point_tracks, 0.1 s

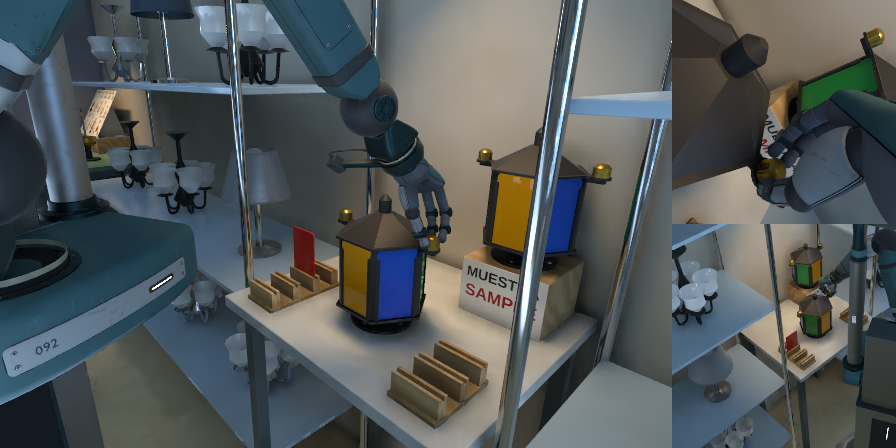R 150 21 677, 21 97 14, 66 -25 71, 22, tips 15 28 125, 24 65 125, 6 65 125. Base. Camera 427, 0 -95 -32
0: (415.9, 161.4, 0.661)
1: (423.2, 239.8, 0.663)
2: (436.4, 232.7, 0.692)
3: (0.015, 0.028, 0.125)
4: (0.024, 0.065, 0.125)
5: (0.006, 0.065, 0.125)
base: (0.000, 0.000, 0.000)

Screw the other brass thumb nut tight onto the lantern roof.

0: (408.9, 163.3, 0.665)
1: (424.3, 239.9, 0.664)
2: (434.0, 233.1, 0.693)
3: (0.015, 0.027, 0.125)
4: (0.024, 0.060, 0.125)
5: (0.006, 0.060, 0.125)
